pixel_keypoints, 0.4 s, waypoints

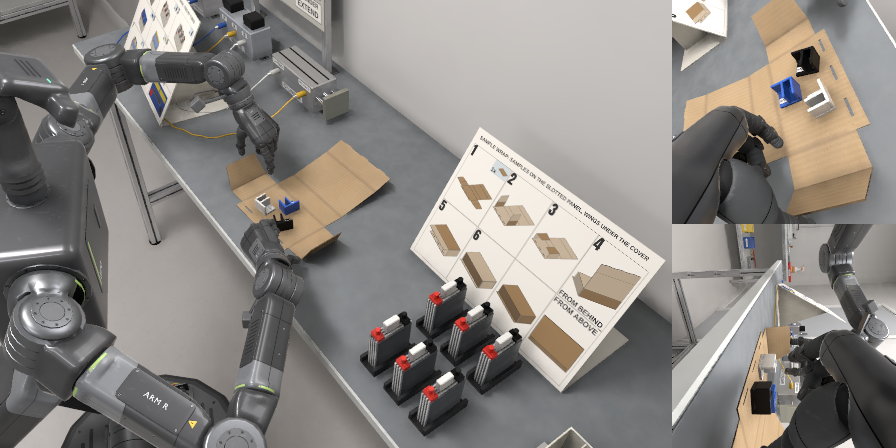R -128 39 1350, 32 -12 94, -78 -60 19, 72, tips 15 -12 123, 15 106 124, 6 44 74, -10 40 66, -22 39 59. L -186 -148 1515, -8 63 77, -77 -53 35, 51, tips 15 -1 125, 15 -92 125, 6 -43 75, -10 -41 66, -21 -40 59. Base. Camera 1055, 0 -69 -72

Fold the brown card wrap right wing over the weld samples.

R431546519474547517437506515t500499499i501499500m500500500r500500500l500500500 L424374513416420512435440512t500500500i500500500m500499500r500500499l500500500 B500501500
